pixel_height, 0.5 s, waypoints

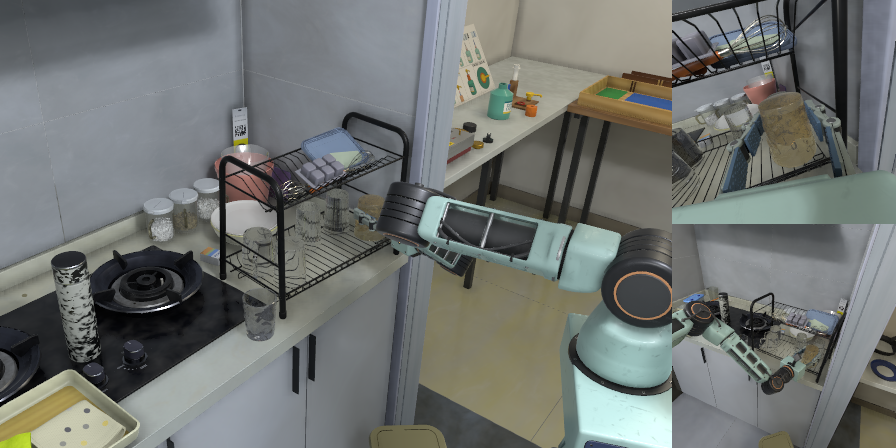R 118 732 1419, -58 6 81, 81 -1 58, 68. Base. Camera 860, 2 48 88, 100 -4 0

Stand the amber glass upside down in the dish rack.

R364217097500500500490 B500500500
